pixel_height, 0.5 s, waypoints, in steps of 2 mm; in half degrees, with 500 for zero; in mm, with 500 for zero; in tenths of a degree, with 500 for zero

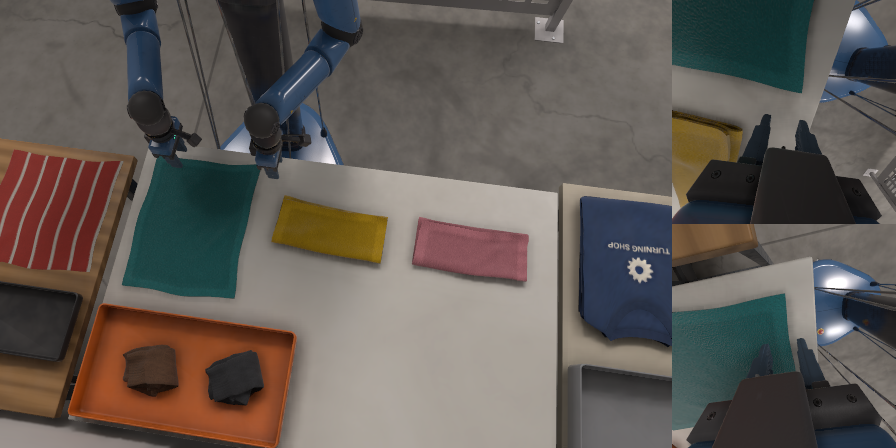R -429 1162 577, 0 100 -2, 14 2 99, 37. L -174 1161 543, 0 100 -2, 14 2 99, 37. Base. Camera 2039, -1 95 32, 100 1 0

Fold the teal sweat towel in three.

R178155439 L274166439 B501486500
